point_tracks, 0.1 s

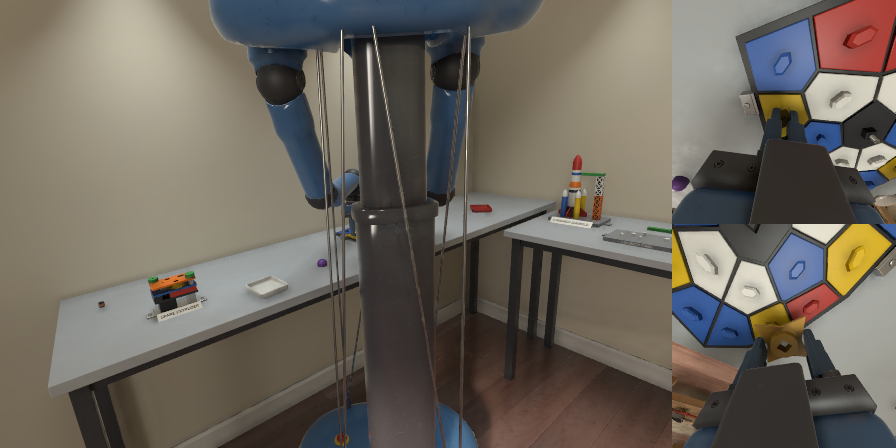R 335 -30 1453, 8 96 26, 17 -27 95, 54. L 80 34 1448, 8 96 27, 96 -15 25, 12. Base. Camera 445, -8 -96 -26
0: (415.8, 186.8, 1.422)
1: (416.9, 217.9, 1.418)
2: (416.0, 213.4, 1.488)
10: (352.7, 202.8, 1.416)
11: (358.2, 230.7, 1.452)
12: (350.9, 231.9, 1.444)
base: (0.000, 0.000, 0.000)

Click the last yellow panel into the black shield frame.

0: (415.7, 186.6, 1.422)
1: (416.8, 217.4, 1.423)
2: (416.0, 213.5, 1.484)
10: (352.8, 202.3, 1.416)
11: (356.8, 230.5, 1.451)
12: (352.2, 231.3, 1.446)
